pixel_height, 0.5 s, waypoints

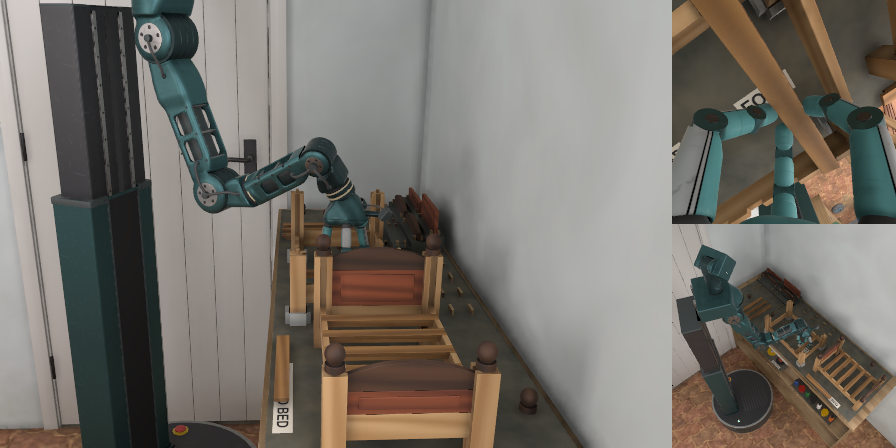R 25 483 1222, -1 97 -24, -84 -14 -52, 22, tips 0 -16 150, 25 14 153, -12 7 151. Base. Camera 580, 1 30 95, 100 -2 0

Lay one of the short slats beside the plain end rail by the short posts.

R343272089500500500485t500501500i488493495m508495496 B500500500
